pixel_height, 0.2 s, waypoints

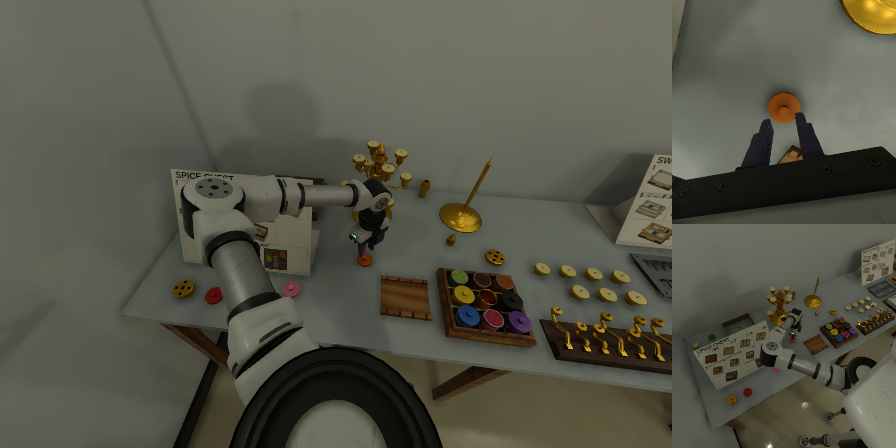R 95 632 461, 0 100 -1, 79 0 61, 30. Base. Head 0 48. Camera 696, 0 74 67, 100 0 0

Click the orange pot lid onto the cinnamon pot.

R365254034 B500500500 E501501
